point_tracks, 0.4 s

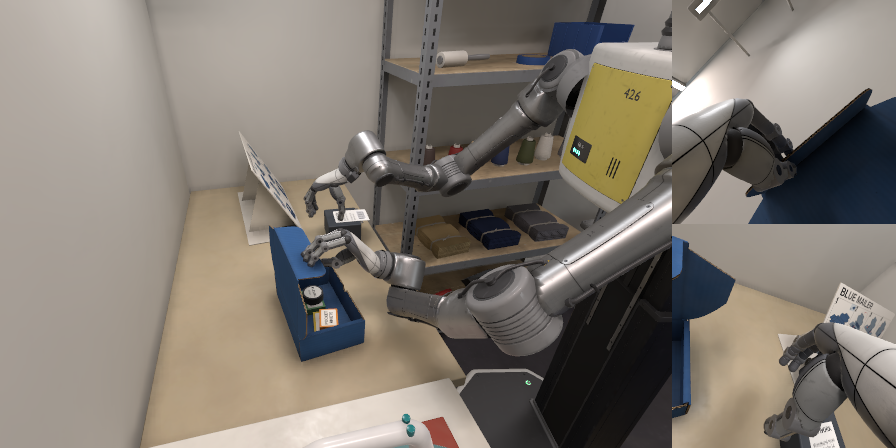R -29 -28 1075, 0 86 51, -93 -19 32, 70, tips 12 8 134, 25 94 136, 7 94 135, -11 94 132. L -56 76 809, -94 32 -14, 24 88 41, 0, tips 17 -43 134, 26 -60 136, 7 -58 135, -12 -53 130. Base. Camera 700, 0 -86 -51
0: (324.4, 174.9, 1.014)
1: (339.5, 216.2, 1.061)
2: (310.8, 210.5, 1.090)
3: (0.012, 0.008, 0.134)
4: (0.025, 0.094, 0.136)
5: (0.007, 0.094, 0.135)
6: (-0.011, 0.094, 0.132)
10: (360.2, 239.7, 0.826)
11: (310.3, 261.7, 0.813)
12: (307.8, 254.0, 0.805)
13: (0.017, -0.043, 0.134)
14: (0.026, -0.060, 0.136)
15: (0.007, -0.058, 0.135)
16: (-0.012, -0.053, 0.130)
base: (0.000, 0.000, 0.000)

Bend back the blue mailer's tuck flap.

0: (323.9, 175.1, 1.014)
1: (339.3, 216.3, 1.061)
2: (310.5, 210.7, 1.090)
3: (0.012, 0.007, 0.134)
6: (-0.011, 0.095, 0.132)
10: (357.6, 250.1, 0.839)
11: (307.1, 268.1, 0.819)
12: (305.4, 260.2, 0.812)
13: (0.012, -0.056, 0.129)
14: (0.024, -0.048, 0.132)
15: (0.006, -0.053, 0.134)
16: (-0.012, -0.052, 0.130)
